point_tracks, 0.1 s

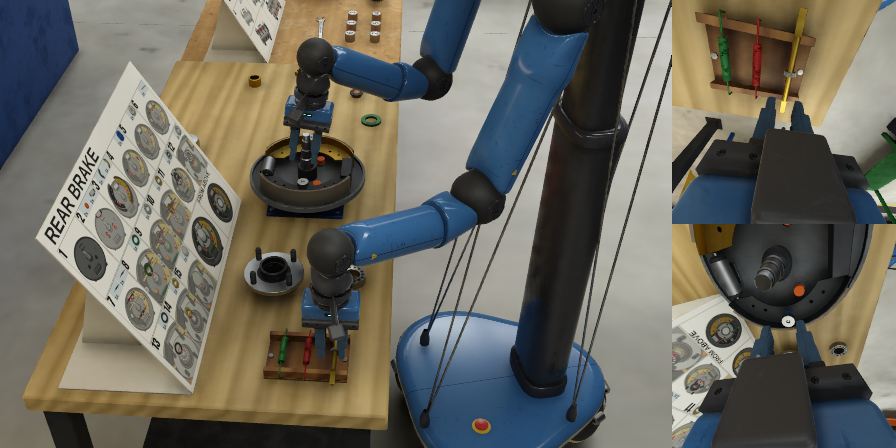R -68 -147 1801, -13 81 57, 98 17 -3, 34. L -7 217 1486, 1 77 63, 100 5 -7, 25. Base. Camera 2038, -1 -78 -63
0: (309.1, 102.9, 1.732)
1: (290.3, 151.4, 1.801)
2: (315.6, 155.8, 1.800)
10: (330.1, 297.9, 1.410)
11: (343.6, 348.2, 1.484)
12: (318.0, 346.7, 1.487)
base: (0.000, 0.000, 0.000)

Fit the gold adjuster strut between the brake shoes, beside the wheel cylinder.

0: (326.4, 78.9, 1.754)
1: (298.7, 125.3, 1.816)
2: (322.8, 133.7, 1.815)
10: (330.7, 299.6, 1.414)
11: (344.0, 349.8, 1.489)
12: (318.4, 348.3, 1.492)
